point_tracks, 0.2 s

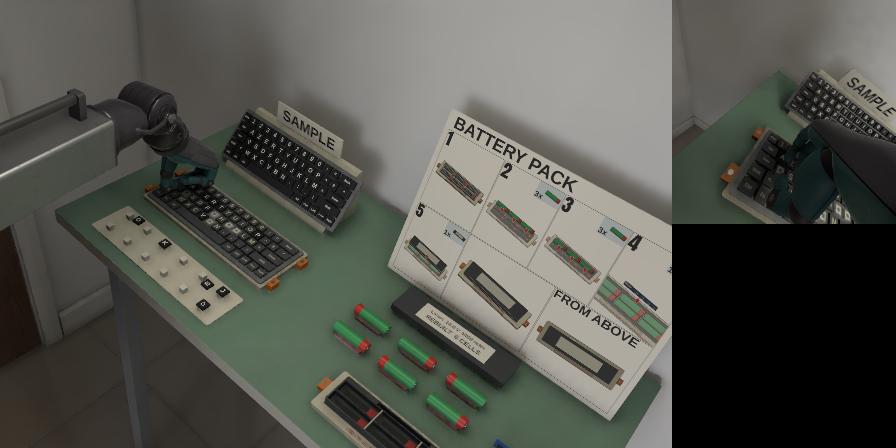R -276 -66 1204, -27 75 60, 65 -31 69, 5, tips 18 31 104, 18 65 106, 7 37 86, -9 31 78, -19 32 70. Base. Camera 811, 12 -73 -67
0: (191.6, 130.7, 1.133)
1: (176.3, 188.2, 1.196)
2: (187.3, 184.5, 1.213)
3: (0.018, 0.031, 0.104)
4: (0.018, 0.065, 0.106)
5: (0.007, 0.037, 0.086)
6: (-0.009, 0.031, 0.078)
7: (-0.019, 0.032, 0.070)
base: (0.000, 0.000, 0.000)

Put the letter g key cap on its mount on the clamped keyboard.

0: (172.4, 136.2, 1.109)
1: (161.7, 195.1, 1.175)
2: (172.9, 190.6, 1.191)
3: (0.018, 0.031, 0.105)
4: (0.018, 0.065, 0.105)
5: (0.007, 0.036, 0.086)
6: (-0.009, 0.031, 0.077)
7: (-0.018, 0.032, 0.071)
